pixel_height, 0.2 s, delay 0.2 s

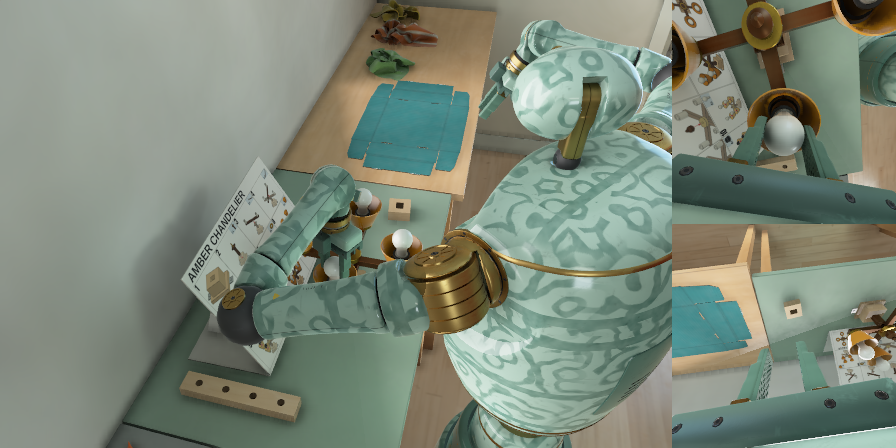R 345 721 1249, -47 88 7, -14 0 -99, 31. L -25 843 837, -1 100 0, 73 1 -68, 42. Base. Camera 1047, -2 66 76, 100 3 0

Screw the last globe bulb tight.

R484108327 L334266205500500500522 B500500500
